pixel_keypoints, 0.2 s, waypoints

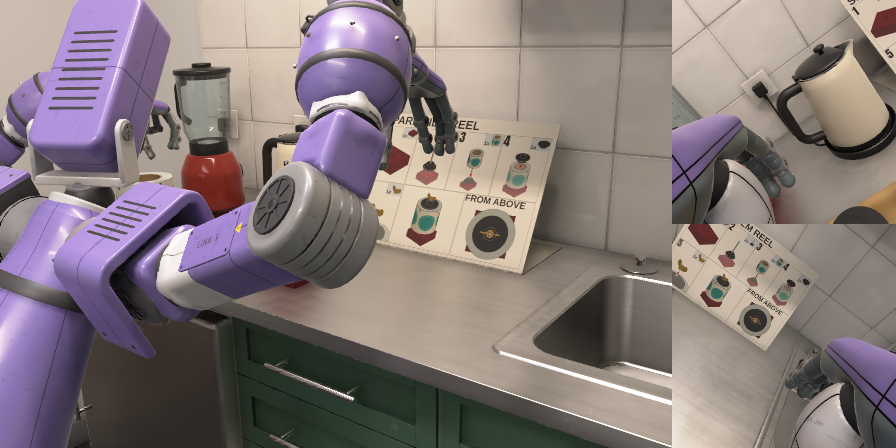R 94 -93 900, 4 96 29, 64 -25 73, 96, tips 15 -12 123, 21 106 124, 4 106 125, -13 107 122. L -370 -162 1466, 16 89 42, -61 42 -67, 42, tips 14 -18 125, 24 -76 126, 7 -75 125, -10 -40 66. Base. Camera 482, -4 -96 -29

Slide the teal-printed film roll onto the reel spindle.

R570252500545404500594382500 L292308520297395520322378522t501501500i500501500m500499500r500500500 B500500500
